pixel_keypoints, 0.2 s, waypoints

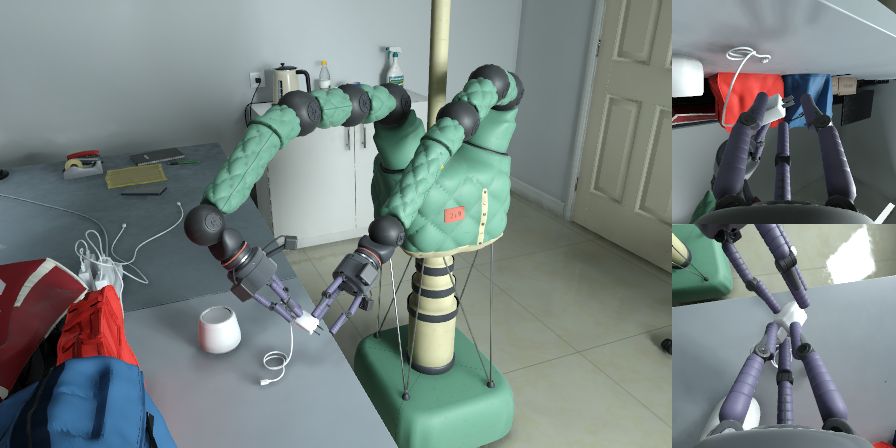R -84 173 1079, 64 70 32, 53 -10 -84, 17. L -26 191 1084, -56 71 -43, 83 51 -24, 44. Camera 715, -3 -91 -42

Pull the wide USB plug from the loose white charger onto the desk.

R415568500454628493459629507 L513585492494666492468639492
